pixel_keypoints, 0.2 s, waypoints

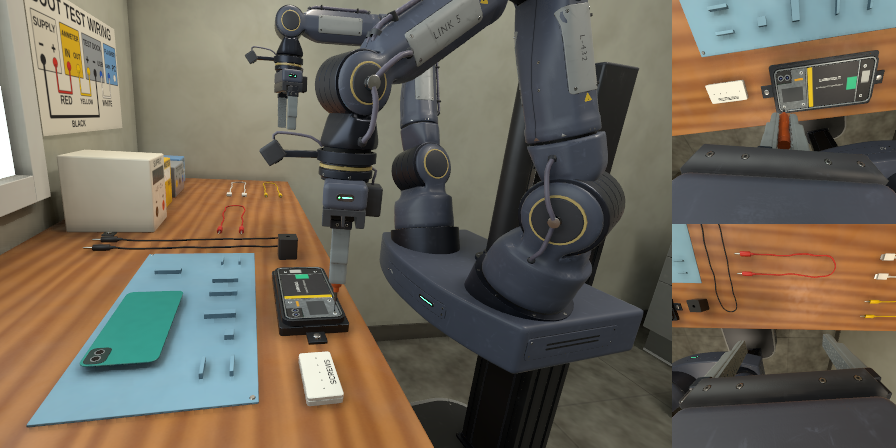R -123 -250 909, -7 96 27, -32 -28 90, 110. L 2 59 468, -7 96 27, 0 -27 96, 13. Camera 1085, 7 -96 -27

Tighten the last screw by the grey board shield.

R452272499455350500445348500 L508430501508566480495570523
